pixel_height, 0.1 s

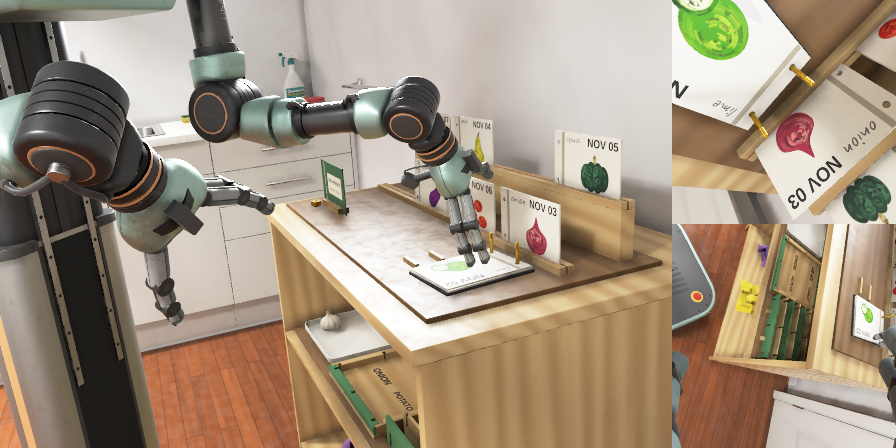R -148 202 619, 22 70 68, 62 -64 45, 126, tips 0 -75 146, 12 74 147, -12 74 147. L 210 286 949, 48 80 34, 30 -52 80, 126, tips 0 92 135, 12 -91 136, -12 -91 136. Base. Camera 390, -3 28 96, 100 10 0

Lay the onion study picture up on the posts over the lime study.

R215254188 L490214101492485473500t500500500i500500500m500500500 B500500500
